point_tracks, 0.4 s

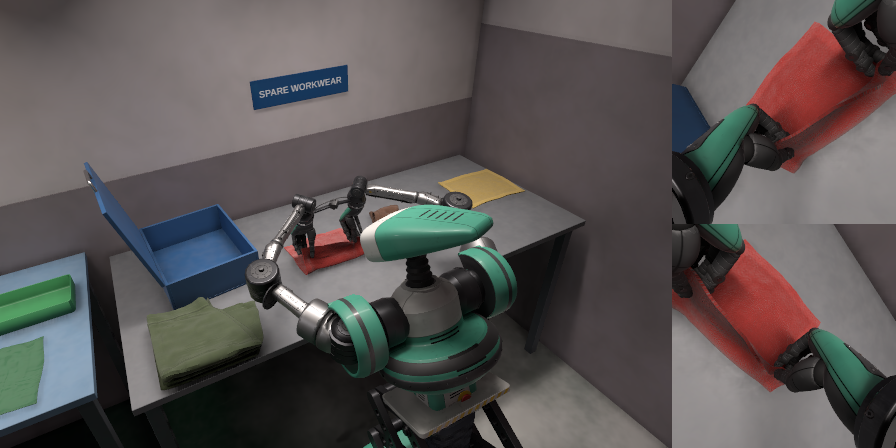R 65 55 1630, 28 93 23, -53 -5 84, 0, tips 17 40 124, 23 54 127, 5 51 124, -13 47 122, -27 48 109. L -88 105 1571, 16 97 19, 29 13 -95, 0, tips 15 -36 125, 22 -50 126, 3 -51 126, -12 -47 122, -28 -49 109. Base. Camera 1003, -4 -84 -55
0: (343.6, 207.4, 1.603)
1: (354.1, 238.0, 1.622)
2: (351.0, 237.6, 1.639)
3: (0.017, 0.040, 0.124)
4: (0.023, 0.054, 0.127)
5: (0.005, 0.051, 0.124)
6: (-0.013, 0.047, 0.122)
7: (-0.027, 0.048, 0.109)
10: (304.5, 219.7, 1.548)
11: (311.0, 252.8, 1.561)
12: (309.7, 251.7, 1.580)
13: (0.015, -0.036, 0.125)
14: (0.022, -0.050, 0.126)
15: (0.003, -0.051, 0.126)
16: (-0.012, -0.047, 0.122)
17: (-0.028, -0.049, 0.109)
base: (0.000, 0.000, 0.000)

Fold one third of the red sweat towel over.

0: (339.0, 209.6, 1.638)
1: (351.2, 239.4, 1.645)
2: (348.4, 239.5, 1.662)
3: (0.020, 0.071, 0.108)
4: (0.019, 0.033, 0.117)
5: (0.005, 0.045, 0.121)
6: (-0.012, 0.047, 0.122)
10: (301.8, 221.3, 1.587)
11: (308.9, 253.9, 1.585)
12: (307.8, 253.5, 1.604)
13: (0.019, -0.070, 0.108)
14: (0.018, -0.030, 0.116)
15: (0.005, -0.041, 0.120)
